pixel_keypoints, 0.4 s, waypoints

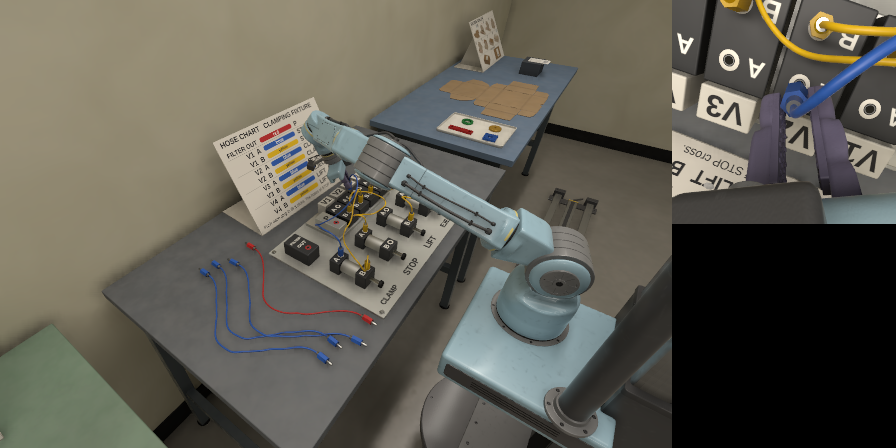R 37 -133 1150, 44 71 56, -11 66 -74, 14. Base. Camera 747, -1 -76 -64

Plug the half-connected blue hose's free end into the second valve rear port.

R494392505511435500510441509 B500500500
